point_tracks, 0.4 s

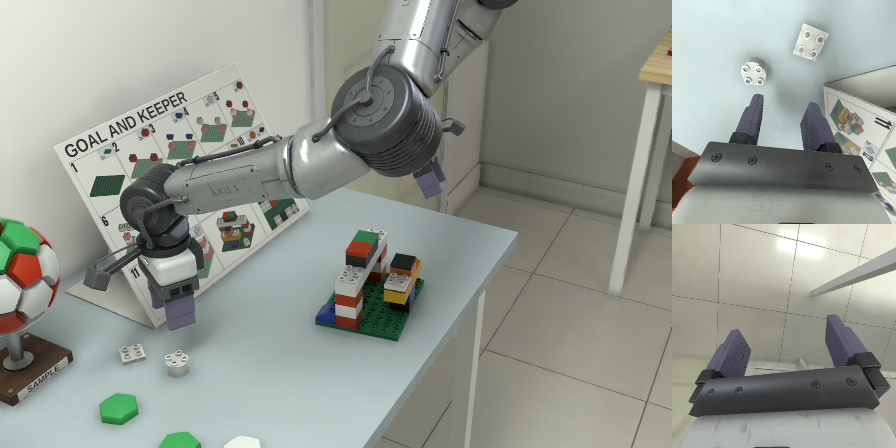R 212 -86 1756, 44 88 18, -20 29 -93, 94. L -227 117 1134, 1 86 51, -51 -43 74, 48. Base. Camera 1492, -1 -87 -50
0: (409.6, 133.2, 1.734)
1: (435.4, 176.8, 1.809)
2: (430.8, 189.9, 1.702)
10: (161.4, 233.1, 1.073)
11: (163.3, 294.6, 1.159)
12: (181.1, 319.3, 1.109)
base: (0.000, 0.000, 0.000)

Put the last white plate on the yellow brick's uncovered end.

0: (409.4, 133.2, 1.734)
1: (435.2, 176.8, 1.809)
2: (430.6, 189.9, 1.703)
10: (119.2, 251.4, 1.077)
11: (126.7, 310.9, 1.164)
12: (136.9, 337.9, 1.110)
